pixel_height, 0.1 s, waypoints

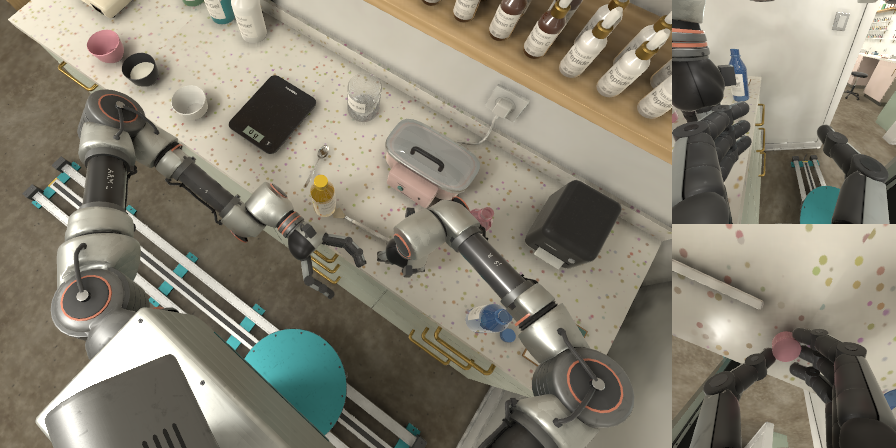R 137 901 186, 0 100 0, 100 0 -5, 22, tips 0 -18 143, 23 19 145, 0 23 147, -23 13 144. L -2 813 135, 71 17 -68, -69 -1 -73, 78, tips 0 49 145, 23 -47 146, 0 -47 146, -23 -47 147. Base. Camera 938, -2 95 30, 100 2 0

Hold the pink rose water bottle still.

R415251097500462499485t500508498i500496499m500489497r500499499 L363266120500478500499t500500500i500498501m500499501r500500500 B500500500
